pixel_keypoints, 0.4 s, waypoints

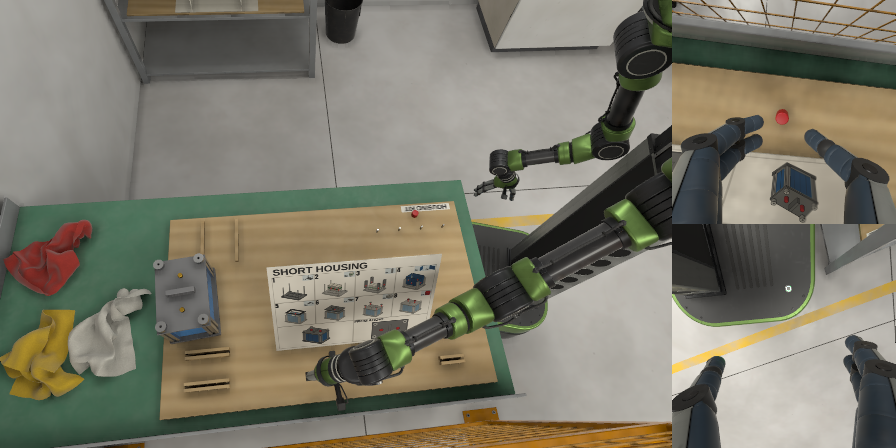R 655 -121 1780, -7 41 91, -98 -18 1, 126, tips 0 -75 146, 12 74 147, -12 74 147. L -12 382 1089, -6 40 91, -99 9 -11, 45, tips 0 31 145, 12 -30 147, -12 -31 146. Base. Camera 2075, 7 -41 -91

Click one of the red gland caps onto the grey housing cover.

R668433500673460500639450500t500500500i500500500m500500500 L497716510480726508508721509t500500500i500499500m500500500 B500500500
